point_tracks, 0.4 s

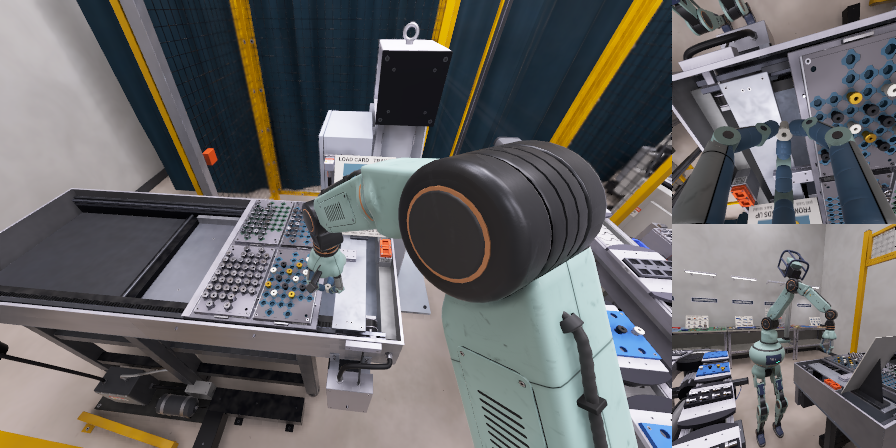R -21 169 670, 1 75 66, -65 -50 58, 12, tips 0 -15 145, 14 7 145, -11 6 145. Base. Camera 626, 0 -75 -66
0: (325.7, 255.7, 0.591)
1: (331.0, 288.7, 0.661)
2: (323.6, 281.1, 0.679)
3: (0.000, -0.015, 0.145)
4: (0.014, 0.007, 0.145)
5: (-0.011, 0.006, 0.145)
base: (0.000, 0.000, 0.000)

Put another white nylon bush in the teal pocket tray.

0: (305.2, 259.2, 0.606)
1: (310.9, 289.3, 0.681)
2: (306.5, 284.8, 0.692)
3: (0.000, 0.006, 0.133)
4: (-0.011, -0.010, 0.127)
5: (0.012, -0.006, 0.129)
